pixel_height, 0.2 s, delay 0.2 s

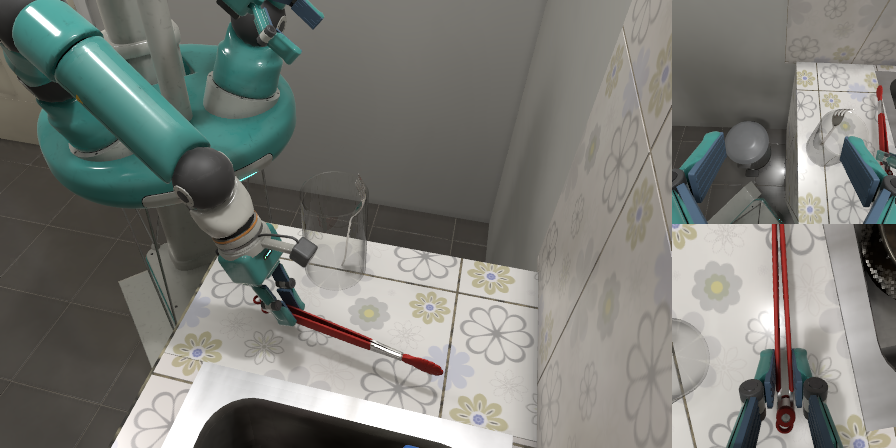R -73 631 467, 37 92 -13, -42 4 -91, 14. L -42 364 732, 73 65 -20, -26 0 -97, 96. Camera 694, -1 70 71, 100 1 0

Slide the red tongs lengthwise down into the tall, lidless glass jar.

R277262144522524497486 L307039331500500500500
